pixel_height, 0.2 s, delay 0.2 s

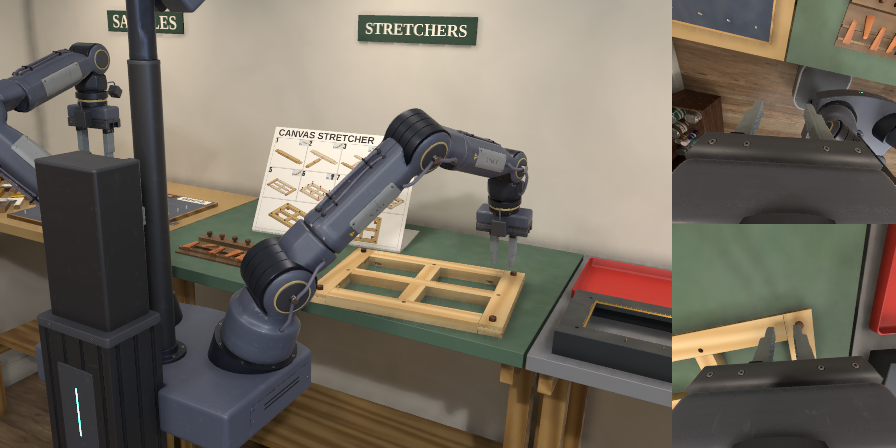R 382 504 1381, 11 98 14, 88 -3 -48, 26. L -545 320 1503, 0 100 0, 92 0 -39, 59. Base. Camera 560, 1 30 95, 100 -2 0

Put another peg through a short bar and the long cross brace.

R450249063500500500500 L096157240500500500500 B500500500
